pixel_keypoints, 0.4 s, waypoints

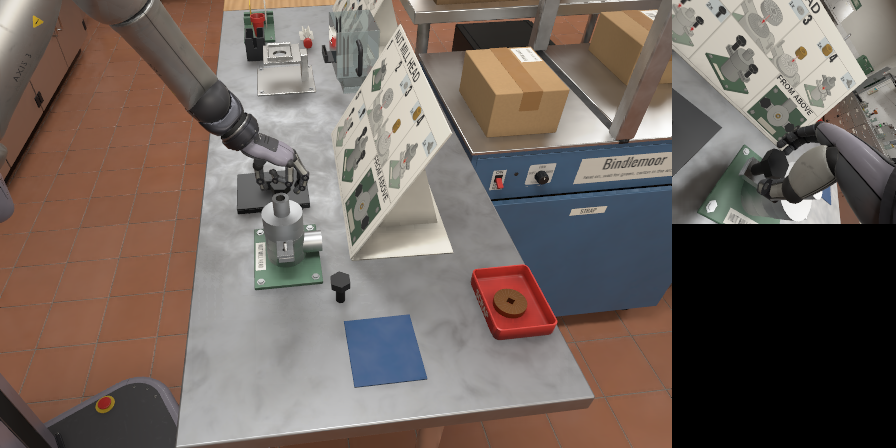R -98 -68 909, 1 74 68, 100 2 -4, 45, tips 13 10 105, 20 68 105, 5 68 105, -8 34 55. Base. Camera 1491, -1 -73 -68

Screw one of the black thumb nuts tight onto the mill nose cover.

R437352499425447486462431512t500500500i500500500m500500500r500500500 B500500500
